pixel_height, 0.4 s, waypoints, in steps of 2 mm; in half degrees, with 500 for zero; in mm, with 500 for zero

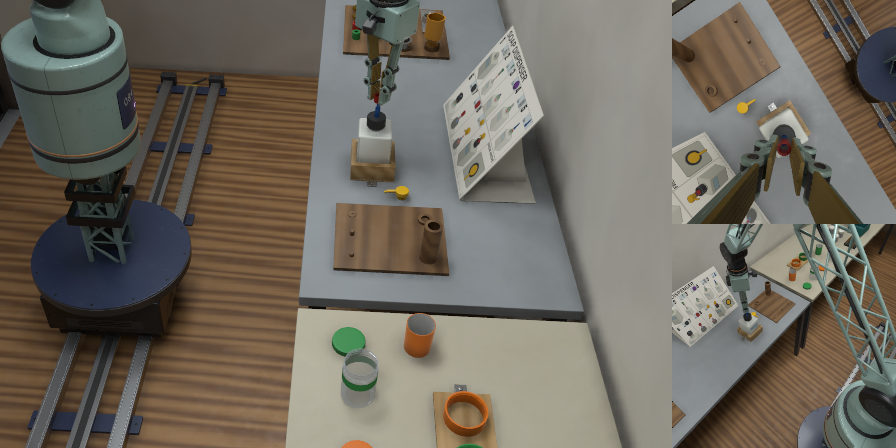R 144 973 1517, 0 100 0, -74 0 67, 21. Camera 1946, 3 68 73, 100 -4 0

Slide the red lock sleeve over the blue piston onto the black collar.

R378098476500500500495
